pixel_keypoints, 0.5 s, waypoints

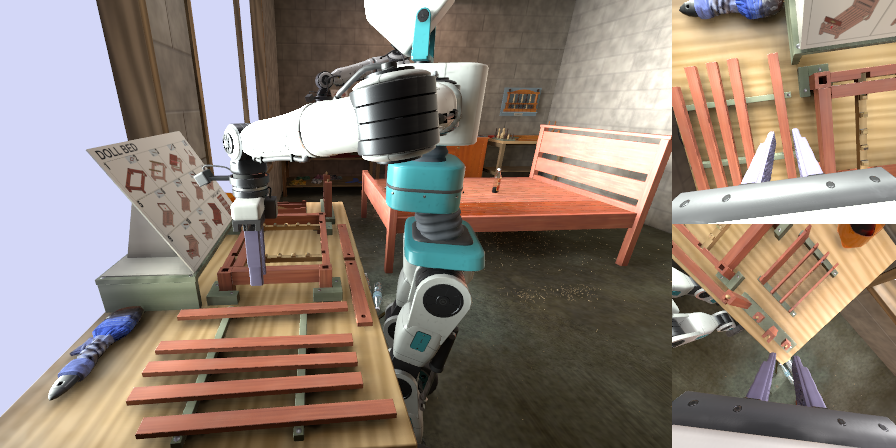R -47 -312 1289, -1 93 36, -66 -28 70, 30. L -156 100 626, -1 93 36, -9 -35 93, 31. Base. Camera 425, 1 -93 -36

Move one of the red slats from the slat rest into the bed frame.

R488341500 L421543543427610540423631543 B500500500
